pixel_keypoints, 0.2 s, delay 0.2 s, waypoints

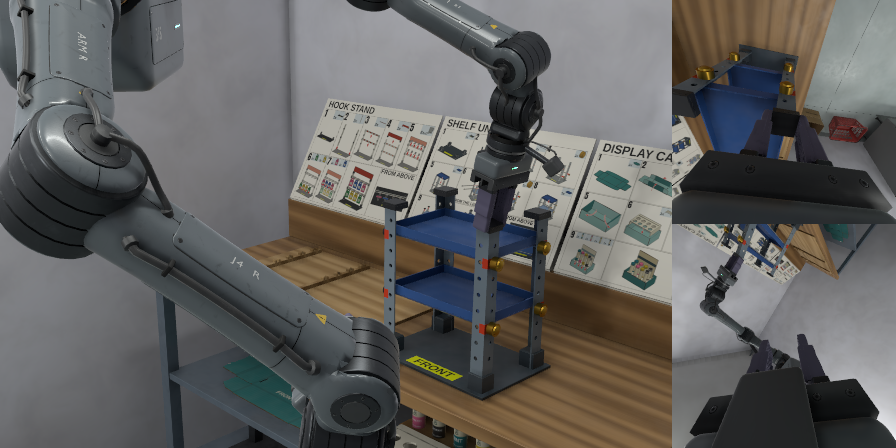R 3 132 1011, -2 -28 96, -73 66 18, 38. L 263 -6 1530, -13 89 43, -76 19 -63, 34. Base. Camera 754, -1 -96 -28

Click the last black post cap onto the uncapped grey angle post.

R503745500520648500483696500 L654392511645496510652492496 B499500500
